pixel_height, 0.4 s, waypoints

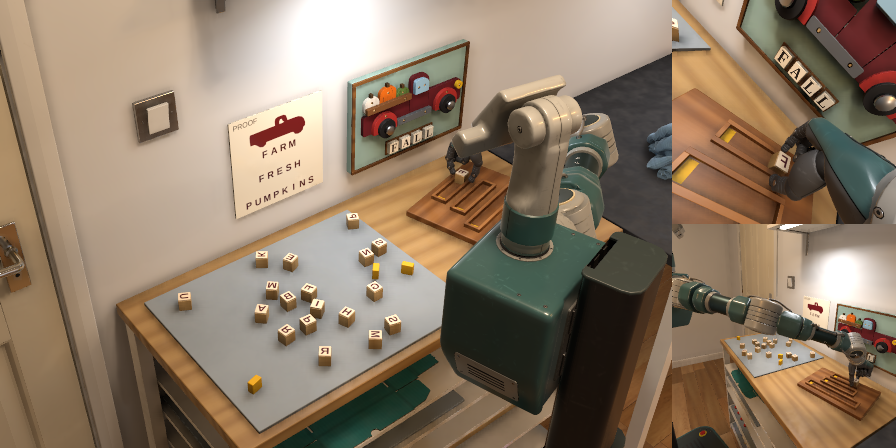R 310 1175 1778, -1 100 2, -79 -2 62, 23, tips 15 21 125, 15 73 126, 6 43 72, -10 40 62, -21 39 56. Base. Camera 1220, 0 60 80, 100 0 0

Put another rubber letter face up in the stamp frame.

R457164081500491500501t500500500i500500500m500501503r500500503l500500503
